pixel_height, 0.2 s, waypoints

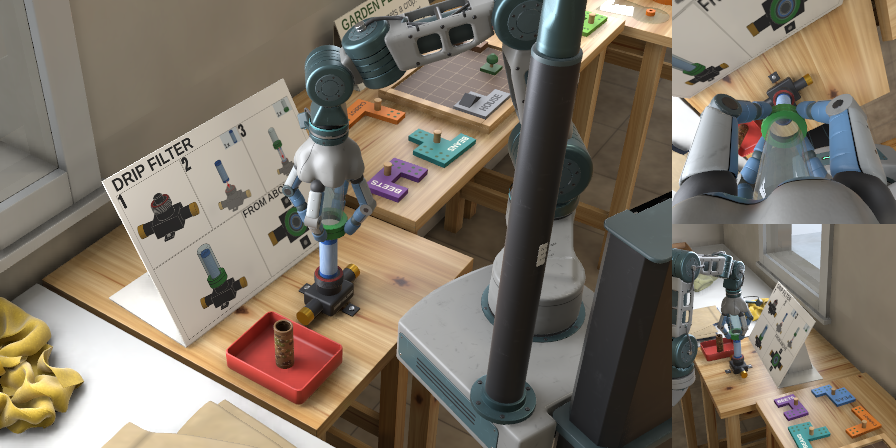R -10 925 1226, 0 100 0, 93 0 -37, 51, tips 0 -35 156, 35 0 157, 0 35 157, -35 0 157. Base. Camera 1099, 0 61 80, 100 0 0

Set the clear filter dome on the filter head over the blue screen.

R328226159500497500485t500527488i458500476m500457475r542500477 B500500500
